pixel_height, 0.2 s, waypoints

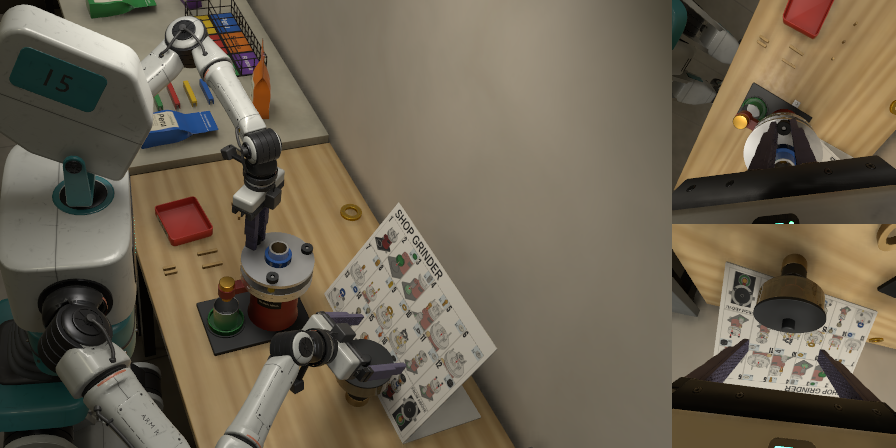R 233 1260 959, 69 53 50, -58 -1 81, 128. L -29 1230 1194, 0 100 0, 47 0 88, 23. Base. Camera 1434, 8 70 71, 99 -12 0

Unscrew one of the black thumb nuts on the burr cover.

R376343174 L255238205500444500477 B500500500
